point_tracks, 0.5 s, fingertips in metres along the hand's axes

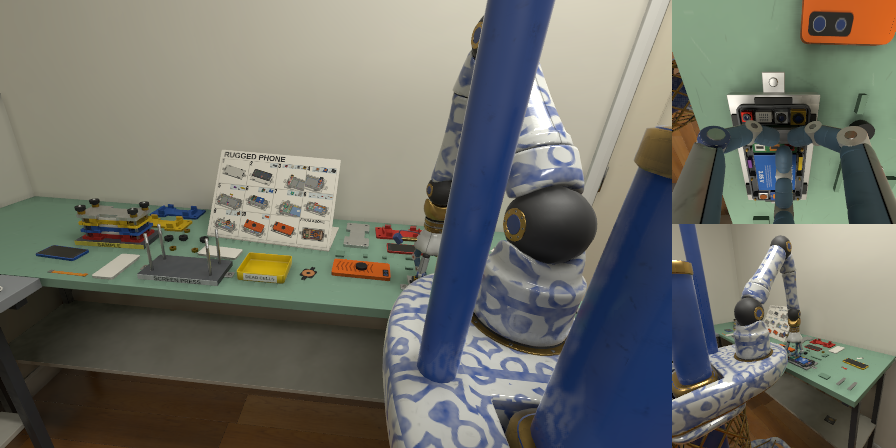R 243 149 889, -5 91 40, 57 -31 76, 11, tips 0 -14 133, 11 7 133, -12 7 133. Base. Camera 504, 5 -92 -40
0: (432.7, 238.2, 0.841)
1: (423.1, 280.8, 0.877)
2: (427.4, 275.7, 0.901)
3 thumb: (0.000, -0.014, 0.133)
4 index: (0.011, 0.007, 0.133)
5 middle: (-0.012, 0.007, 0.133)
base: (0.000, 0.000, 0.000)

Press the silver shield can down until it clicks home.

0: (432.2, 240.1, 0.843)
1: (423.5, 281.6, 0.884)
2: (426.2, 278.3, 0.899)
3 thumb: (0.000, -0.006, 0.133)
4 index: (0.004, 0.002, 0.133)
5 middle: (-0.004, 0.002, 0.132)
